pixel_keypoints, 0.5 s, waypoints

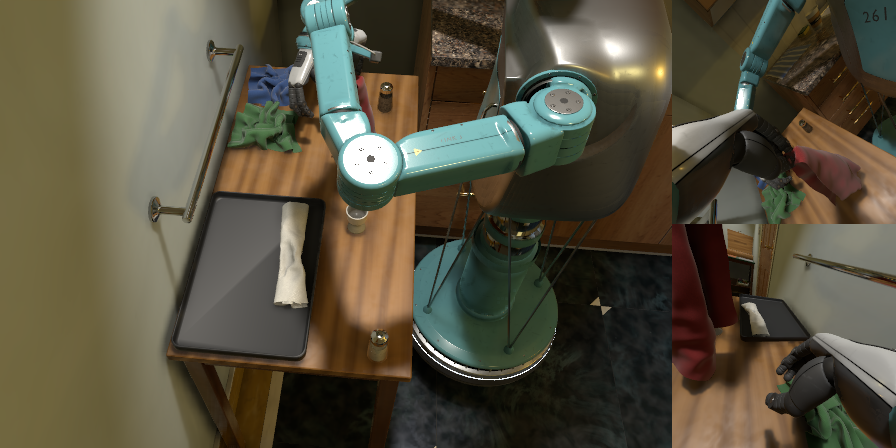R -51 -284 1448, 31 78 54, -68 58 -45, 30, tips 15 24 124, 21 69 125, 4 69 125. L 32 -294 1186, 0 59 81, -29 77 -56, 0, tips 15 -44 123, 22 -56 125, 4 -54 124. Base. Camera 1107, 0 -59 -81

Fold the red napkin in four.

R459251498487312491469329490t500500500i500501500m500500500 L518200501513282502519274500t501493497i498508497m501501500 B500500500
